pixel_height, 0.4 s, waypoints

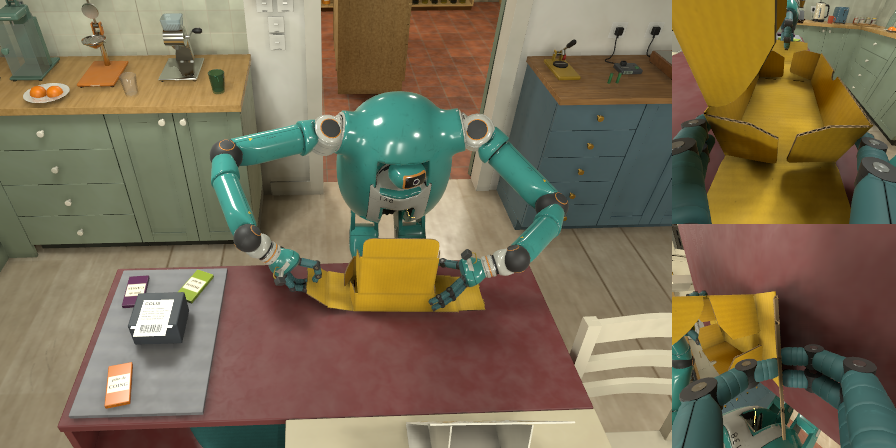R -53 1069 1016, 72 69 -1, -69 72 -1, 0, tips 0 -11 129, 12 4 130, -12 4 129. L 265 1068 1019, -93 38 -1, -1 -1 100, 126, tips 0 81 143, 12 -77 145, -12 -80 144. Base. Camera 1113, 0 64 76, 100 0 0

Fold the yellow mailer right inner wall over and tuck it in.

R320275073497499511500t500516487i500487492m500488493 L429281045500500500500t500496501i500504502m500501501
